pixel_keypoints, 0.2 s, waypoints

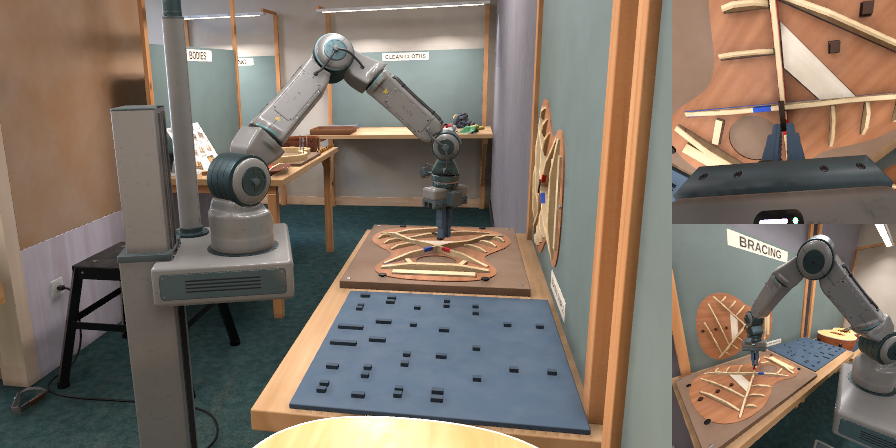R 276 22 1574, 2 97 25, 84 -15 52, 7. Base. Camera 482, -3 -97 -24

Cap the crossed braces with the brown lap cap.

R608444501603513502609511499
